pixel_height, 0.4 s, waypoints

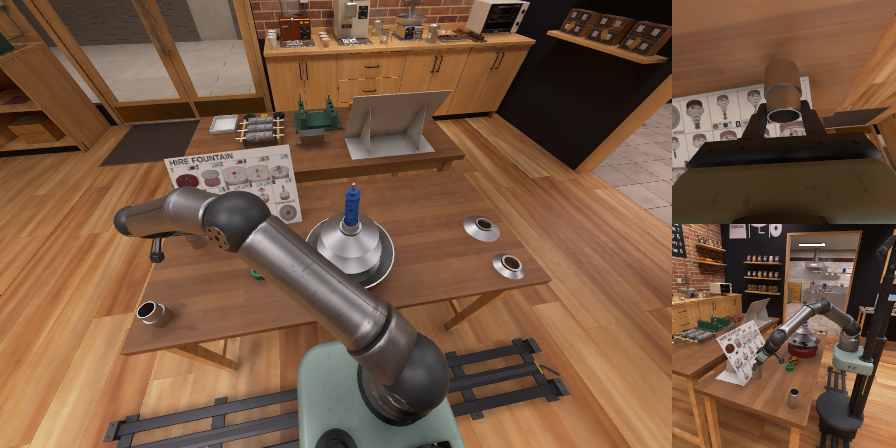R -488 597 460, -6 85 53, -99 0 -11, 46. Base. Camera 710, 0 77 63, 100 0 0

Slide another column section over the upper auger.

R186213203500522500490 B500500500
